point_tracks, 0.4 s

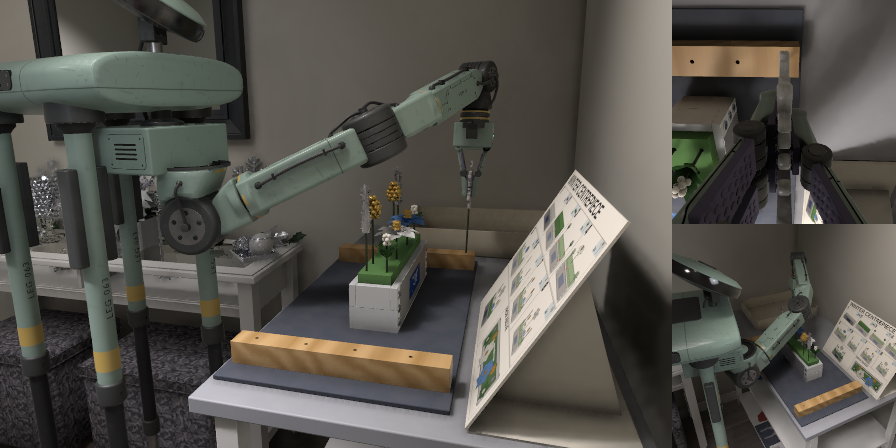R 304 -79 1165, -3 99 14, 95 7 -30, 5. Base. Camera 383, -3 -97 -22
0: (472.6, 134.3, 1.148)
1: (463.3, 187.7, 1.169)
2: (474.7, 188.2, 1.161)
base: (0.000, 0.000, 0.000)

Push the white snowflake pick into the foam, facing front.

0: (472.8, 129.3, 1.146)
1: (464.6, 182.9, 1.166)
2: (473.7, 183.4, 1.160)
